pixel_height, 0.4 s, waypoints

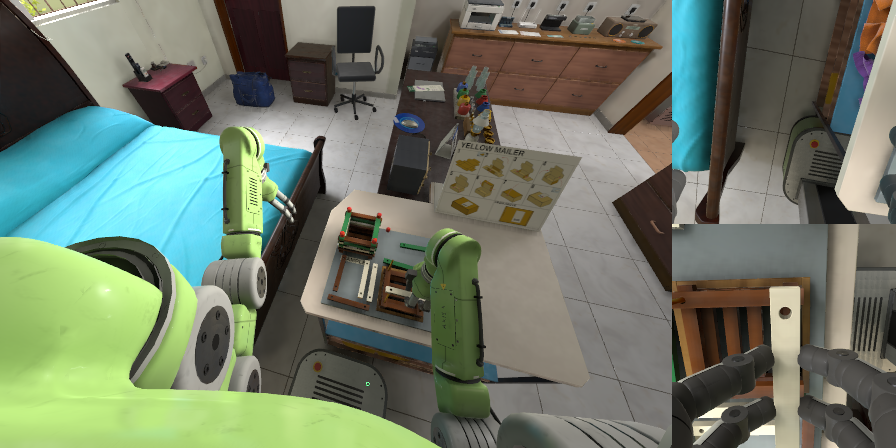R 223 632 205, 0 100 0, -25 0 -97, 12, tips 19 -12 146, 18 16 146, -18 16 146, -18 -13 146. L -213 564 443, 0 100 0, 100 0 -9, 126, tips 18 74 147, 18 -74 147, -18 -74 147, -18 74 147. Base. Camera 778, 0 81 58, 100 0 0

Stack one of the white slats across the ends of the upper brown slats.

R411298127500500500488t500510496i500485494m500487495r500513495 L268213214
